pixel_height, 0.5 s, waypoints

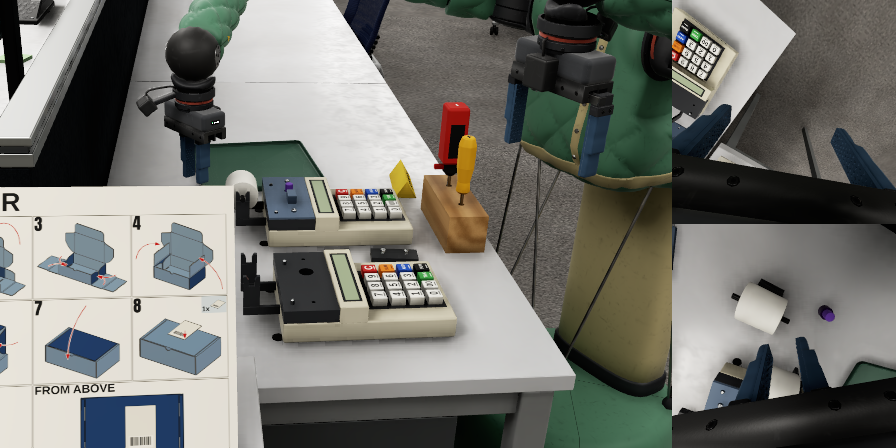R -212 596 1438, 0 100 0, -71 0 71, 27. L 268 357 986, 0 100 0, 55 0 -84, 110. Base. Camera 711, 2 43 90, 100 -5 0

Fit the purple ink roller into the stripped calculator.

R171185068500485501500 L548148354 B500500500
